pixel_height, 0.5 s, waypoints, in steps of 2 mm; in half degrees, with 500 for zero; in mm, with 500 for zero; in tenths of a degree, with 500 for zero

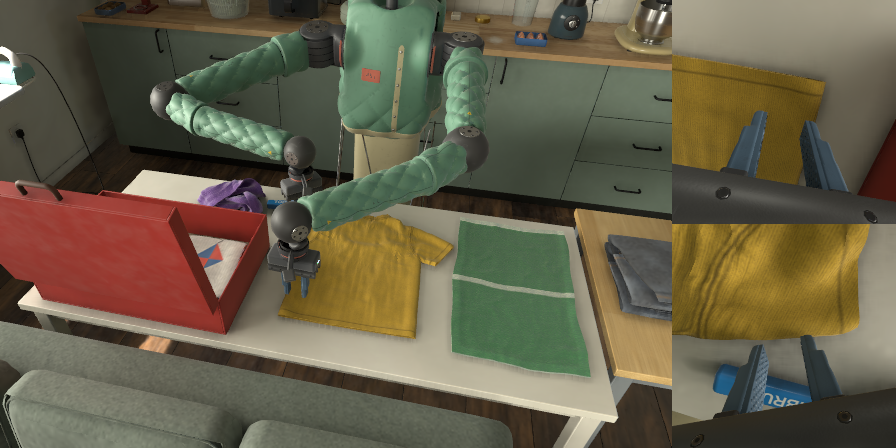R -94 912 1163, 0 100 0, -89 0 -46, 31. L -89 870 812, 0 100 0, -96 0 27, 32. Base. Camera 1739, 0 64 77, 100 -1 0

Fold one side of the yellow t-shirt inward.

R300205424500503500500 L287298423500494500500 B500500500
